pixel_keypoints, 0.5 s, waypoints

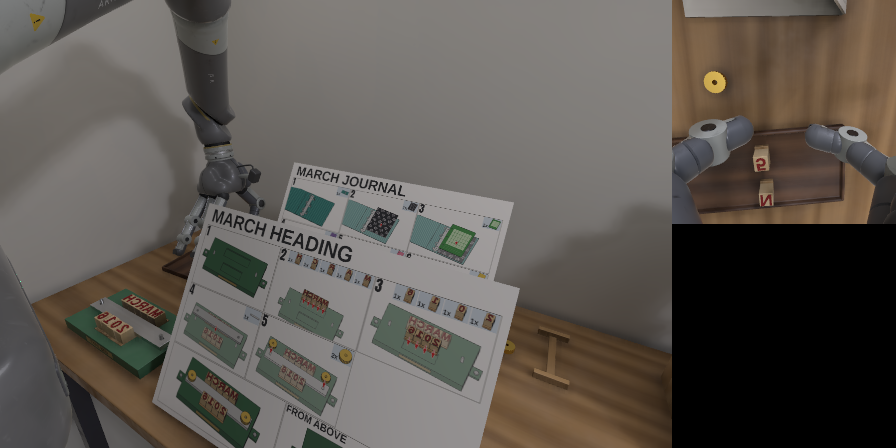R -223 28 824, 13 95 28, -57 31 -77, 43, tips 0 -39 163, 30 125 157, 0 28 160, -30 125 157. Base. Camera 1265, 2 -91 -42

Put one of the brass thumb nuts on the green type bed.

R411429561426495562409506575t500506494i500499500m500499501r500499500 B500500500
